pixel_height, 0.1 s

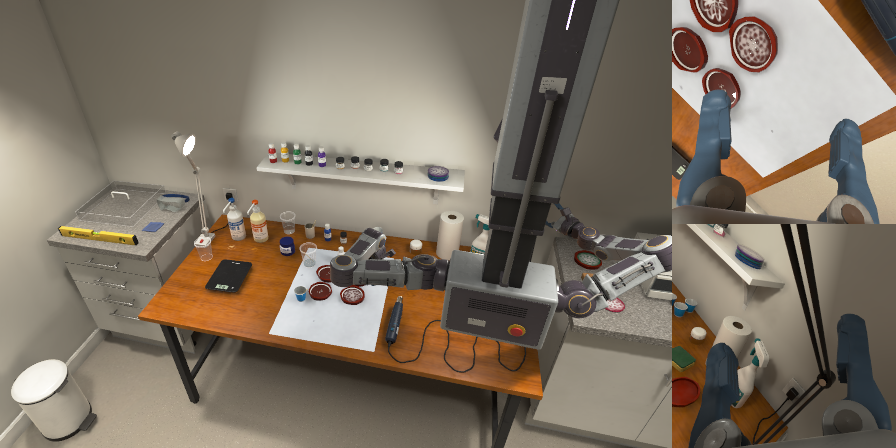R 742 941 1345, -43 -2 90, 64 -71 30, 72. L 96 1204 1324, -6 94 35, 23 35 -91, 72. Base. Camera 1482, -2 58 81, 100 4 0

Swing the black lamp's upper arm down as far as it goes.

R547203573511498505500 L370273278 B500500500
